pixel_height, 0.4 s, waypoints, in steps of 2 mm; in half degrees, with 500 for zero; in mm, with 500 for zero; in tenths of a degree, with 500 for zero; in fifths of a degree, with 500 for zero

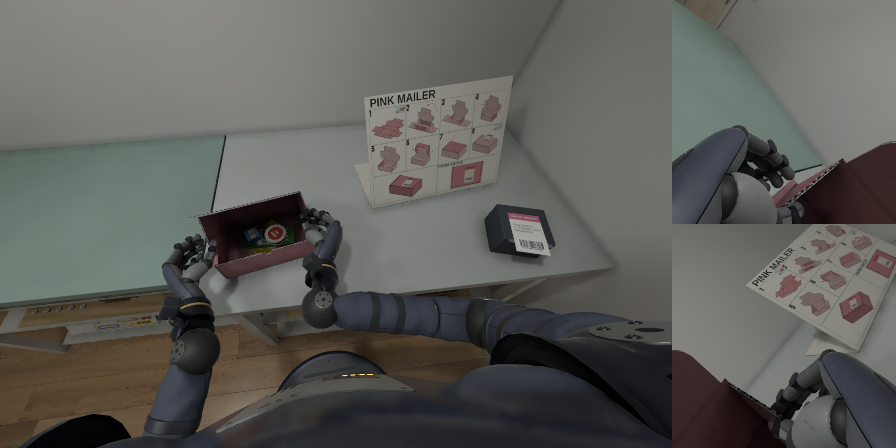R -67 485 348, -62 15 77, 78 0 63, 0, tips 15 39 124, 20 52 124, 6 53 126, -12 52 120, -27 50 109. L -285 481 271, 24 16 96, 97 0 -24, 22, tips 15 -28 124, 21 -66 125, 4 -66 125, -12 -66 121, -28 -67 109. Base. Head -9 56. Camera 1412, 0 83 55, 100 0 0

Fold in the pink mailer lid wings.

R306215462499499500500t504529486i500482490m499490496r500499500l495500500 L175232484501519514543t500523499i500479500m500479500r500481500l500479500 B500500500 E501500
